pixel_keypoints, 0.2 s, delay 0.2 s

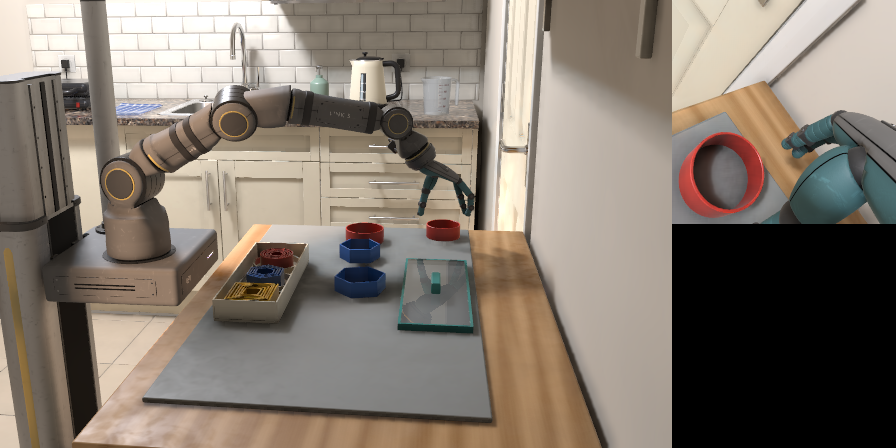R 223 -28 1540, 1 96 28, 100 -3 6, 81, tips 13 -8 104, 18 86 105, 3 88 105. Base. Camera 487, -1 -96 -28

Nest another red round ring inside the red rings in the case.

R608393500582480500630477500t500500500i500502500m500500500 B501530500
